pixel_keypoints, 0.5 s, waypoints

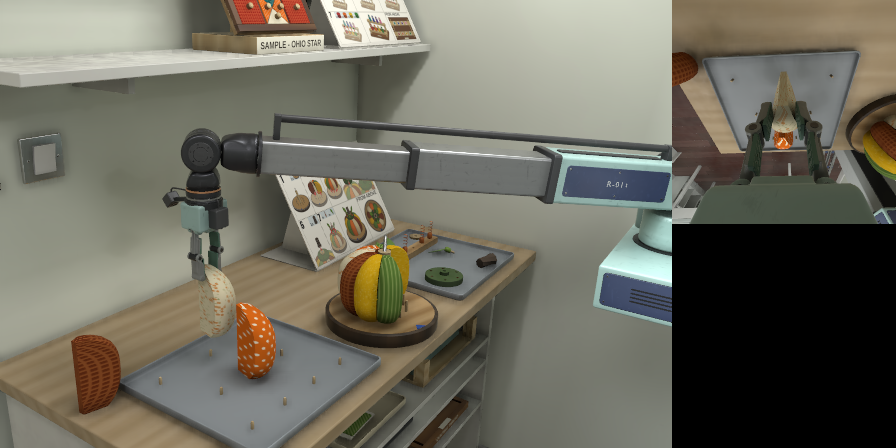R -244 85 1235, -2 95 31, 57 -25 78, 29. Base. Camera 661, 2 -95 -32

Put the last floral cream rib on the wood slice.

R465403525462495533467491515 B500500500
